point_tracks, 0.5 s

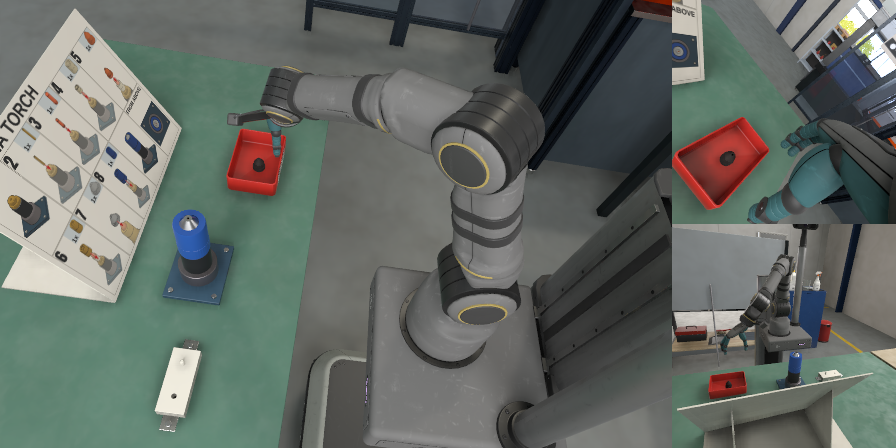R -107 -166 903, -12 56 82, -3 -83 56, 70, tips 12 -2 105, 18 80 106, 3 80 106. Base. Camera 815, 12 -56 -82
0: (278.4, 81.2, 0.805)
1: (275.7, 151.2, 0.878)
2: (277.6, 115.7, 0.928)
3: (0.012, -0.002, 0.105)
4: (0.018, 0.080, 0.106)
5: (0.003, 0.080, 0.106)
base: (0.000, 0.000, 0.000)

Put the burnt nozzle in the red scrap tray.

done
